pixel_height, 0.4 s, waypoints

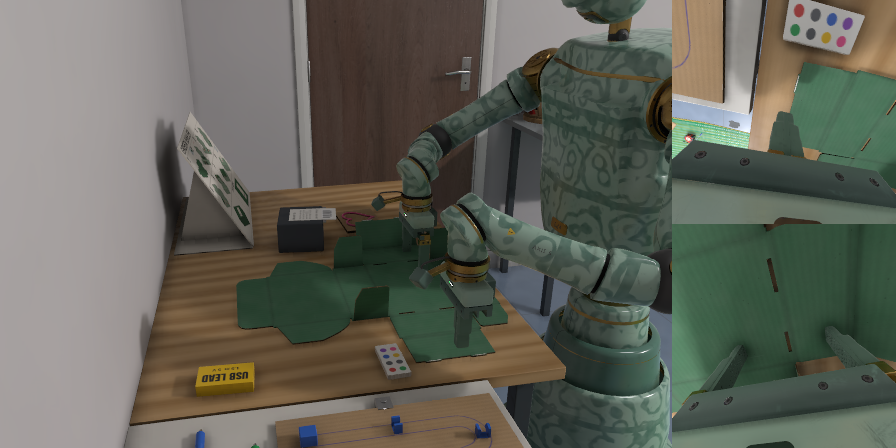R 165 580 1207, 0 100 0, -18 0 98, 110. L 195 549 825, 0 100 0, -17 0 99, 0. Base. Camera 595, -1 38 93, 100 3 0

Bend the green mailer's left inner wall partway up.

R414259008501500500501 L460349026500500500500 B500500500
